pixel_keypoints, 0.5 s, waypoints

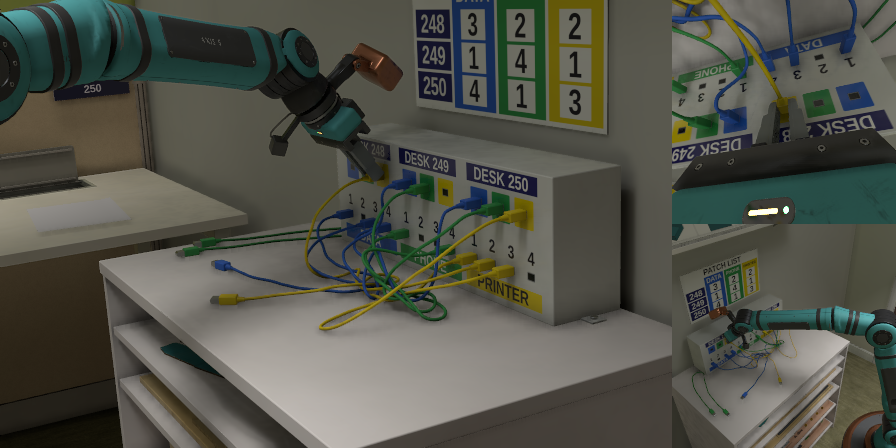R 54 -83 1566, 58 67 46, -47 -18 87, 13. Camera 436, -6 -97 -24

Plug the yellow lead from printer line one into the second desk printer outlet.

R480327495534413492519408498
